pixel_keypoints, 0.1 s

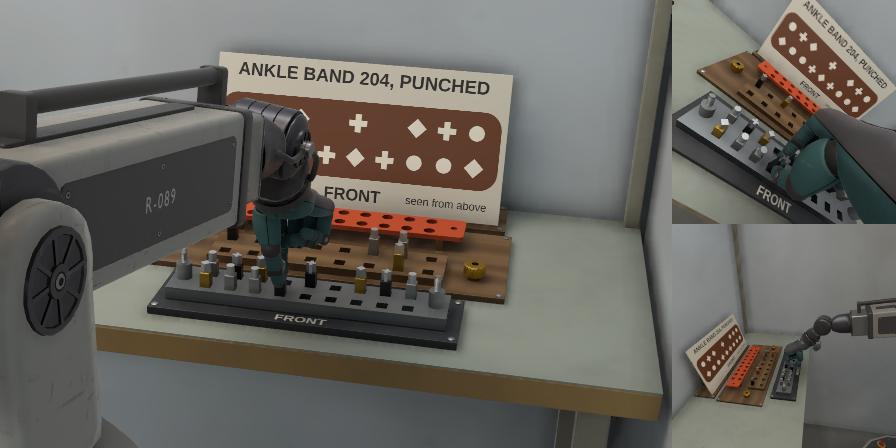R -62 53 1248, -2 90 43, 22 -41 88, 0, tips 15 39 121, 16 61 122, 7 32 71, -8 29 64, -17 31 57. Base. Camera 604, 3 -91 -41

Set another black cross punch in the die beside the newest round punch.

R444426501t501513495i501491498m500500500r500500499l500500501
